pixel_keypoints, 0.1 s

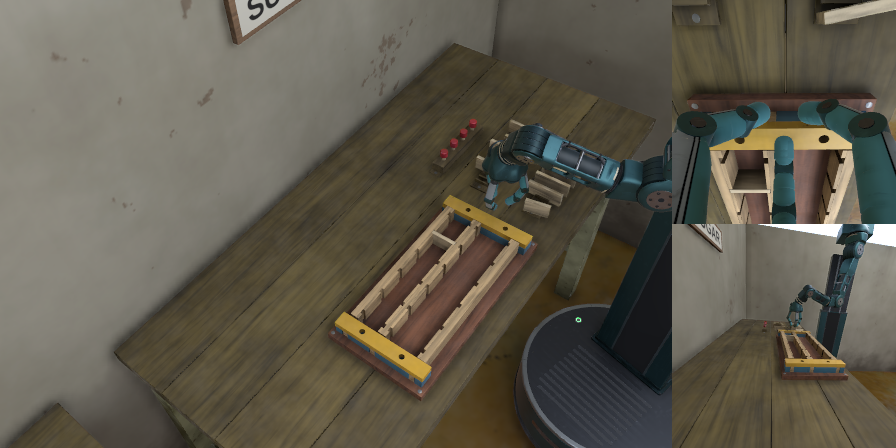R 386 -60 1536, 6 65 76, 35 70 -63, 29, tips 0 -23 152, 20 12 152, -20 11 152. Base. Camera 1260, -7 -64 -77

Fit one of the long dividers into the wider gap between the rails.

R686392510673436511686458508t500500500i500500500m500500500 B500500500
